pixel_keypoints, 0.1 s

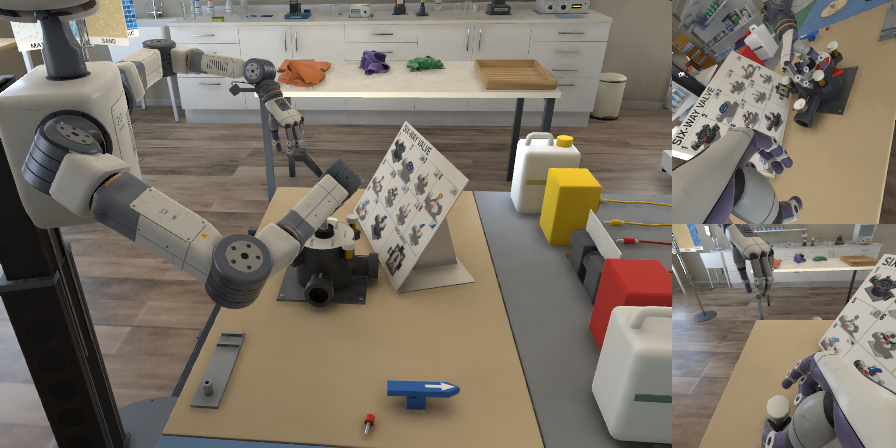R -77 -24 1304, -56 61 56, 33 -45 83, 35, tips 15 12 124, 15 81 125, 7 43 73, -10 41 64, -22 39 57. L -139 -205 1508, 2 88 47, -72 -32 62, 35, tips 15 -22 124, 23 -71 125, 7 -72 125, -10 -40 66, -21 -40 59. Base. Camera 1552, -2 -88 -47

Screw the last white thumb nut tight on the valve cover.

R483423499460492497470475501t500500500i500500500m500500500r500500501l500500501 L446324500t500500500i500499501r500500500l500500500 B500500500
